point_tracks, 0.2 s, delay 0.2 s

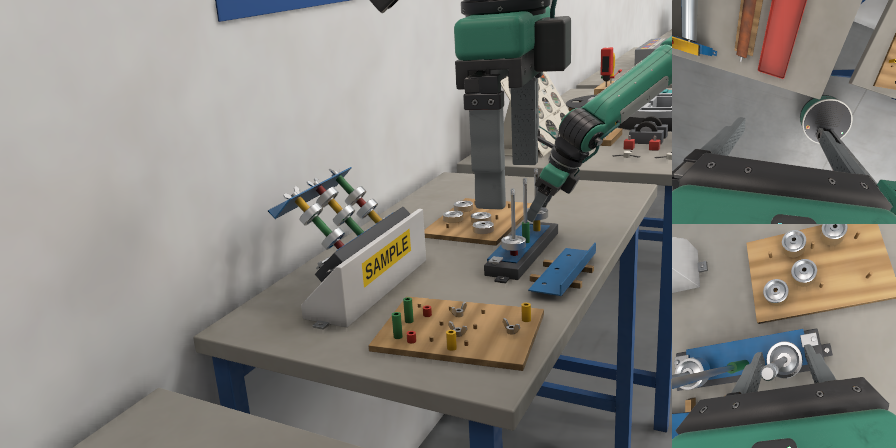R 444 -30 1613, -31 79 53, 53 -32 79, 59. L 137 -43 573, 10 94 32, 43 -33 84, 110. Base. Camera 611, -10 -94 -32
0: (560.8, 164.6, 1.550)
1: (529.5, 215.1, 1.582)
2: (540.7, 204.3, 1.644)
10: (504.0, 10.8, 0.535)
11: (525.1, 147.9, 0.628)
12: (487.6, 192.9, 0.519)
base: (0.000, 0.000, 0.000)

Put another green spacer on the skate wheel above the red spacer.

0: (563.2, 164.1, 1.547)
1: (531.8, 214.7, 1.579)
2: (542.9, 204.0, 1.641)
10: (504.2, 10.8, 0.535)
11: (525.1, 147.9, 0.628)
12: (487.6, 192.9, 0.519)
